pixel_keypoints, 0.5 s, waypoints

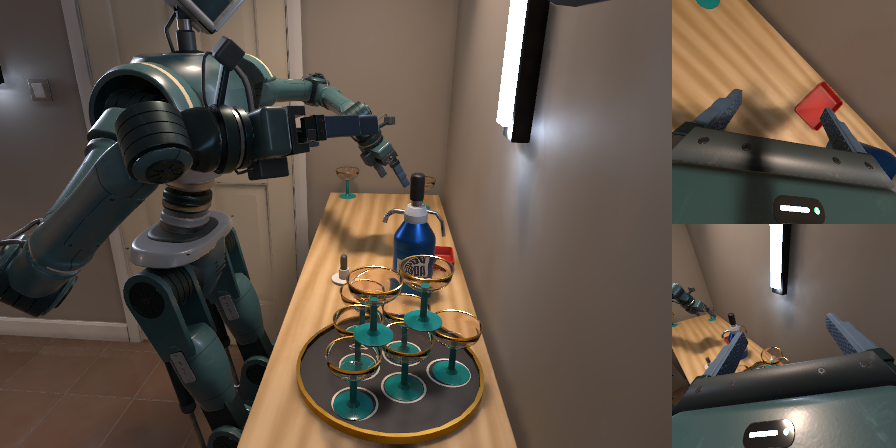R 0 -109 560, 81 -16 56, 57 3 -82, 110. L 160 -131 1323, 50 70 50, 43 30 -85, 110. Base. Camera 588, -1 -93 -37

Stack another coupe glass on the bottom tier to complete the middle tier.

R406371500 L520365612549416626520406605 B500500500
